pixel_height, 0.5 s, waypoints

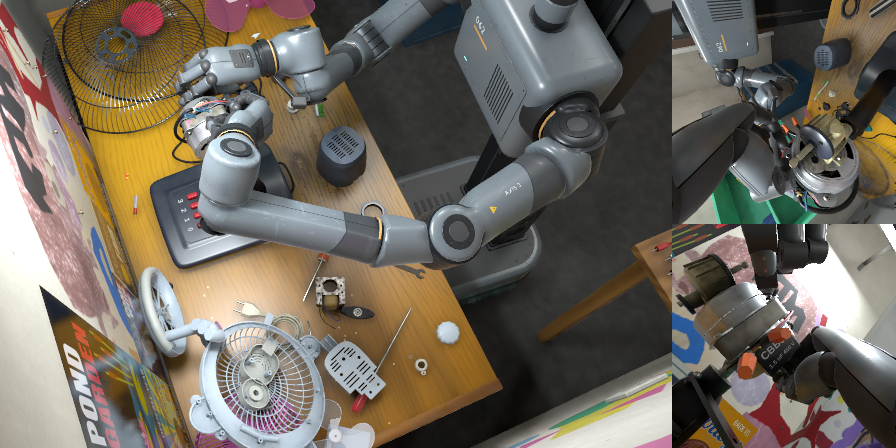R -222 990 638, -82 54 -20, -46 -82 -34, 0, tips 15 44 122, 24 49 125, 6 48 121, -14 43 56. L -144 942 575, -60 49 63, -79 -28 -54, 4, tips 18 -31 108, 25 -60 108, 6 -44 74, -13 -41 66. Base. Camera 1384, 3 93 38, 100 -4 0

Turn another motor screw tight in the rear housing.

R186096395501500500501t506528486i498478488m500492495r500499500 L225113441511505496496t500493500i500509501m500500500r500500500 B500500500
